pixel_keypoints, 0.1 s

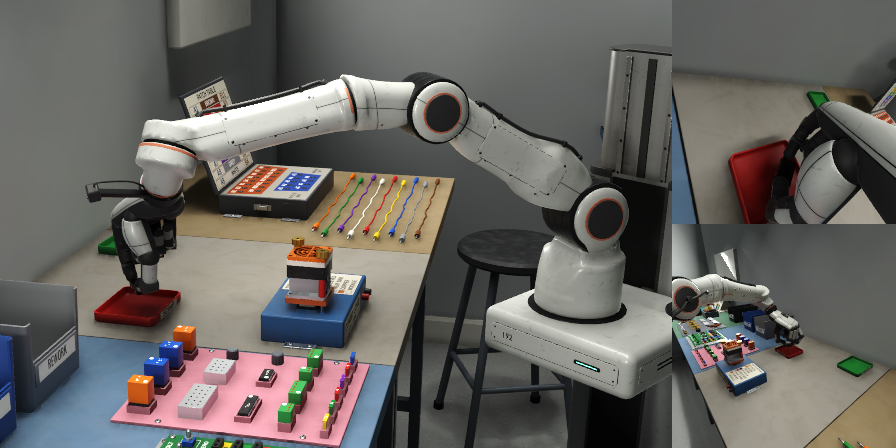R -324 104 1593, 0 95 30, -47 -27 84, 18, tips 24 39 155, 24 92 156, 9 64 89, -14 61 80, -31 59 73. Base. Camera 1434, 1 -96 -29

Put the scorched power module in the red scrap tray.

R296513506301620509298613501t501507497i501494498m500499501r500500500l501500500 B500500500
